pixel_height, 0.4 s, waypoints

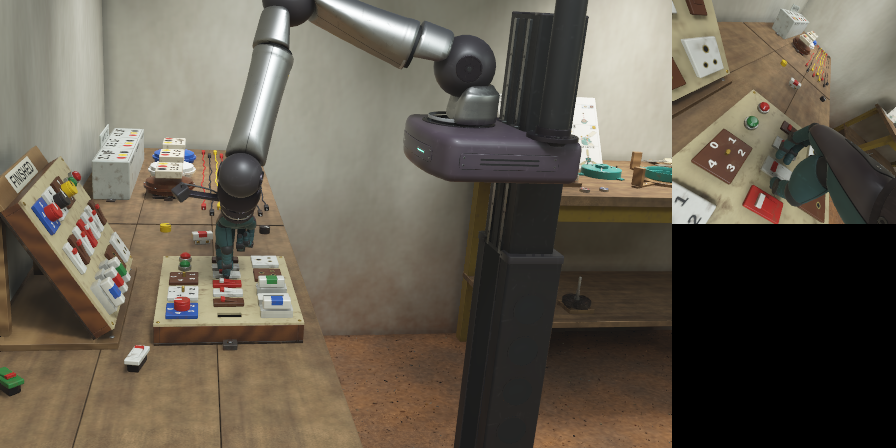R -182 499 1349, 0 100 -1, -19 1 98, 26, tips 16 26 125, 24 66 125, 7 66 125, -10 43 56, -22 41 51. Base. Camera 559, 2 28 96, 100 -6 0

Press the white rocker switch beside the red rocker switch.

R226254079512500502504t500498500i500502500m500503500r500499505l500499503 B500500500
